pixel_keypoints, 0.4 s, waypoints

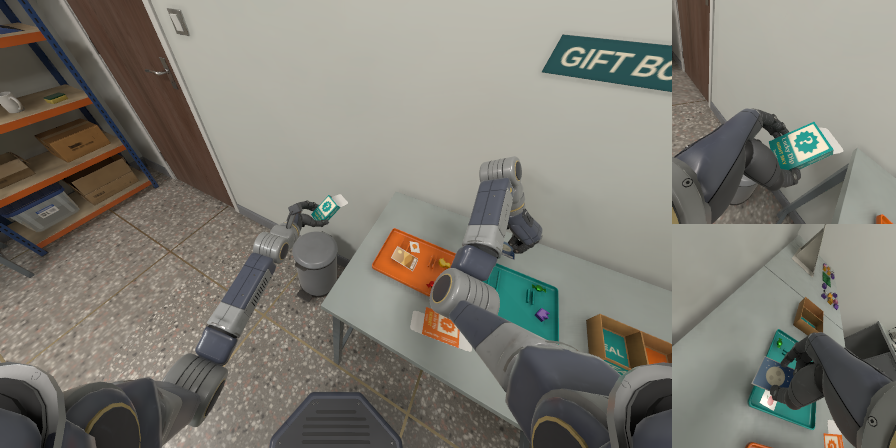R 475 59 667, 1 65 76, 82 43 -38, 19, tips 15 23 125, 15 71 125, 6 43 68, -10 41 60, -21 40 55. L -53 -29 782, 74 0 67, 50 67 -56, 53, tips 16 -12 124, 23 -80 126, 7 -80 125, -10 -43 56, -22 -41 51. Base. Head 0 49. Camera 649, 0 -66 -75

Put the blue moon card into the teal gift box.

R695486500664527496673533504t500503500i501497500m500500500r500499501l500500500 L450483501486494506478477496t499489499i500504499m500506499r500500500l501501501 B497492491 E501500
